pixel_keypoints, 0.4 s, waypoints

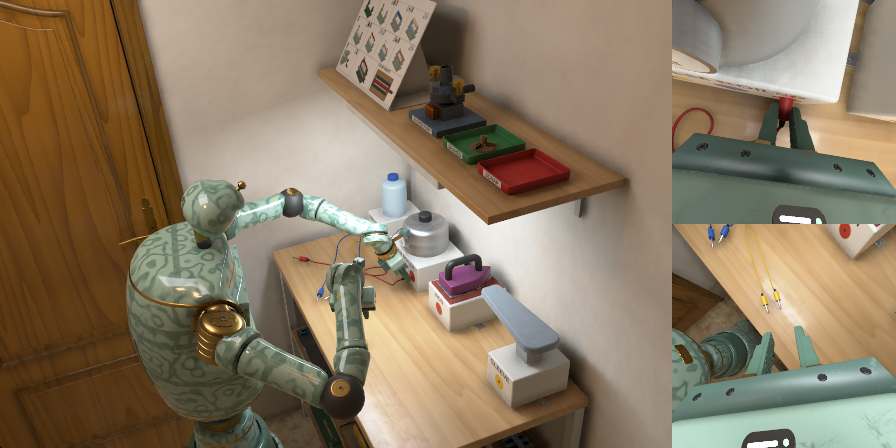R 59 236 1685, 18 51 84, 98 -5 -18, 30. L 228 171 2099, 51 65 56, 32 46 -83, 16. Base. Camera 2166, -9 -85 -52

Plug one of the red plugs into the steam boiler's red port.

R514606499512633500531632500 L552542499572583497565570502 B500500500
